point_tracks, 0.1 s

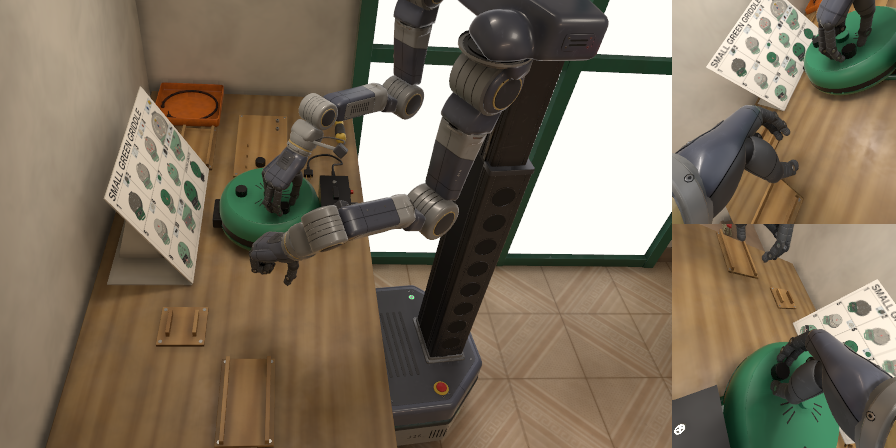R -122 -45 1435, -7 71 70, -69 47 -55, 31, tips 15 24 125, 24 70 126, 6 70 126, -10 41 65, -21 39 58. L -121 100 1226, -8 72 69, 82 44 -36, 41, tips 15 -19 125, 24 -74 125, 6 -75 125, -10 -40 66, -21 -39 59. Base. Camera 1092, 8 -72 -69
0: (284.4, 164.8, 1.351)
1: (291.4, 199.3, 1.449)
2: (275.8, 209.0, 1.421)
3: (0.015, 0.024, 0.125)
4: (0.024, 0.070, 0.126)
5: (0.006, 0.070, 0.126)
6: (-0.010, 0.041, 0.065)
7: (-0.021, 0.039, 0.058)
10: (276.2, 229.9, 1.144)
11: (287.2, 279.0, 1.215)
12: (263.7, 265.0, 1.237)
13: (0.015, -0.019, 0.125)
14: (0.024, -0.074, 0.125)
15: (0.006, -0.075, 0.125)
16: (-0.010, -0.040, 0.066)
17: (-0.021, -0.039, 0.059)
base: (0.000, 0.000, 0.000)

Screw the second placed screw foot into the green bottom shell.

0: (284.2, 164.8, 1.351)
1: (287.8, 197.8, 1.452)
2: (278.9, 210.8, 1.417)
4: (0.024, 0.069, 0.126)
5: (0.006, 0.069, 0.126)
6: (-0.010, 0.040, 0.066)
7: (-0.021, 0.039, 0.059)
10: (276.2, 229.9, 1.144)
11: (287.2, 279.0, 1.215)
12: (263.7, 264.9, 1.237)
13: (0.015, -0.019, 0.124)
14: (0.024, -0.075, 0.125)
15: (0.006, -0.074, 0.126)
17: (-0.021, -0.039, 0.060)
